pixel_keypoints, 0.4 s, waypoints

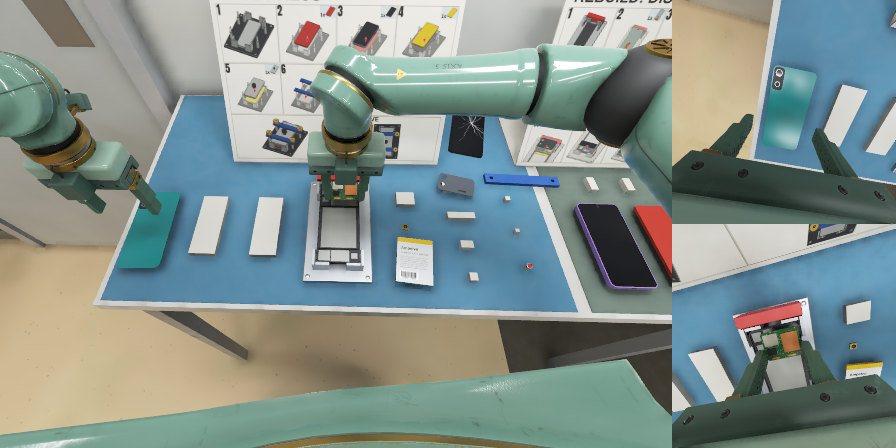R 15 -56 555, 0 51 86, 100 2 -1, 48. L -338 -30 507, 0 50 86, 100 2 -2, 82. Base. Camera 1325, 0 -51 -86

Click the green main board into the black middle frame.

R510385519491456515526457516 L235394500319473501260471500 B500500500
